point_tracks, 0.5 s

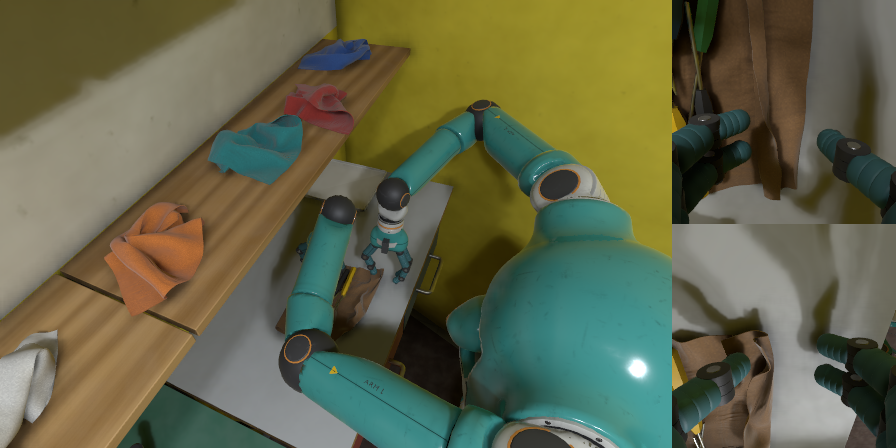R 126 122 1008, 1 80 61, 94 20 -27, 43, tips 0 -31 146, 12 30 147, -12 28 147. L -46 111 982, -21 56 80, -85 -50 13, 44, tips 0 31 146, 12 -30 147, -12 -30 146. Base. Camera 1659, -7 -70 -71
0: (388.3, 234.3, 0.935)
1: (372.7, 268.6, 1.017)
2: (397.3, 274.4, 0.999)
3: (0.000, -0.031, 0.146)
4: (0.012, 0.030, 0.147)
5: (-0.012, 0.028, 0.147)
10: (325.9, 242.5, 0.887)
11: (305.4, 261.5, 0.986)
12: (327.5, 275.0, 0.978)
13: (0.000, 0.031, 0.146)
14: (0.012, -0.030, 0.147)
15: (-0.012, -0.030, 0.146)
base: (0.000, 0.000, 0.000)

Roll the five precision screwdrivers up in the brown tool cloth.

0: (388.3, 234.4, 0.935)
1: (371.9, 268.4, 1.017)
2: (398.2, 274.6, 0.999)
3: (0.000, -0.034, 0.146)
4: (0.012, 0.032, 0.147)
5: (-0.012, 0.032, 0.147)
10: (310.0, 259.1, 0.843)
11: (293.0, 273.1, 0.950)
12: (313.0, 290.6, 0.937)
13: (0.000, 0.032, 0.146)
14: (0.012, -0.030, 0.146)
